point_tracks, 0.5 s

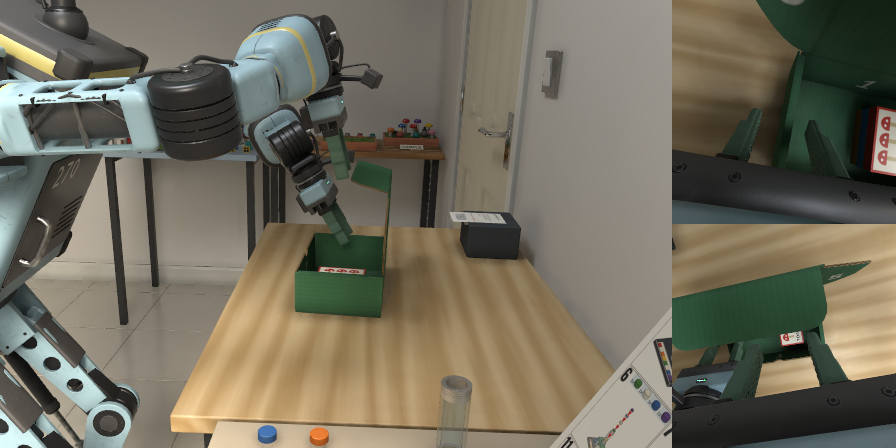R 11 -94 990, 24 93 29, -8 32 -95, 50. L 17 20 1183, 50 84 19, -12 29 -95, 50. Base. Camera 437, 2 -96 -29
0: (324.4, 96.1, 0.956)
1: (343.2, 162.2, 1.024)
2: (340.3, 171.6, 0.957)
10: (312.8, 181.7, 1.160)
11: (341.4, 238.3, 1.150)
12: (345.1, 227.7, 1.216)
base: (0.000, 0.000, 0.000)

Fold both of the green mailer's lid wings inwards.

0: (338.4, 91.7, 0.876)
1: (340.7, 158.3, 0.963)
2: (360.3, 171.9, 0.906)
10: (333.4, 122.7, 1.198)
11: (335.6, 182.4, 1.175)
12: (355.6, 178.8, 1.230)
